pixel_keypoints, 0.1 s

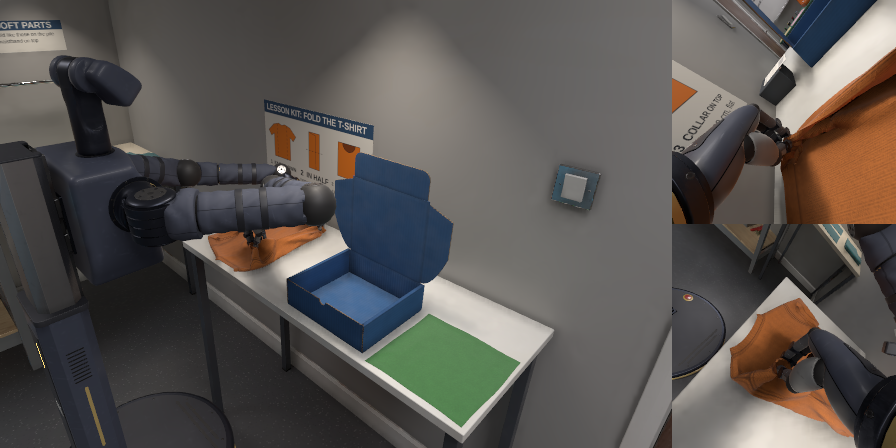R -247 66 1380, 8 93 36, -74 -18 64, 0, tips 16 46 121, 19 60 126, 4 55 125, -13 51 122, -27 53 110. L -62 4 1554, 34 86 38, -71 -3 70, 0, tips 18 -49 121, 23 -59 127, 4 -49 124, -13 -47 122, -28 -49 110. Base. Camera 1549, 1 -90 -44

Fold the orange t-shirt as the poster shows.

R412479508420535507416533507t503523487i501478490m501492496r500500500l500500500 L468456506478501503482502503t499493497i497516494m500501499r500500500l500500500 B500500500
